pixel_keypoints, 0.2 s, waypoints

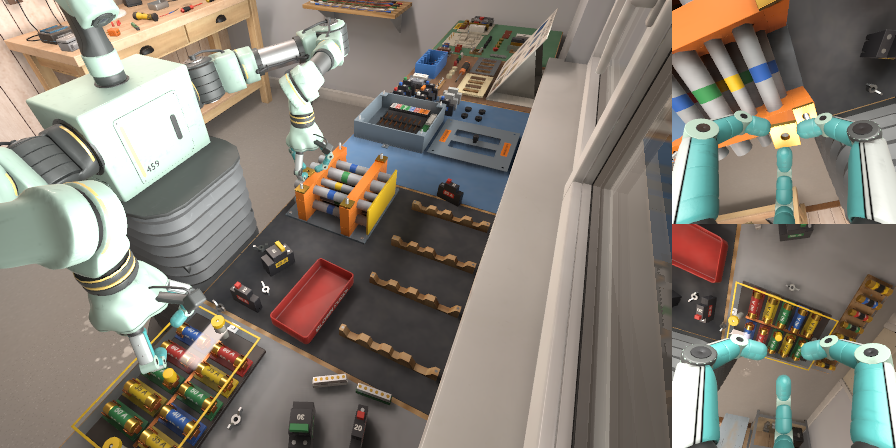R -255 167 528, 3 71 70, -62 57 -55, 42, tips 0 -29 133, 25 14 132, -25 14 133. L -76 -141 989, 3 72 70, -30 67 -68, 30, tips 0 24 132, 23 -11 133, -18 -9 131. Base. Camera 1492, -4 -71 -70

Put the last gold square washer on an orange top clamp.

R289598500342647498308691503t500500500i500500500m500500500 L479341553480403554485393543t500485491i477513484m518506488 B500500500
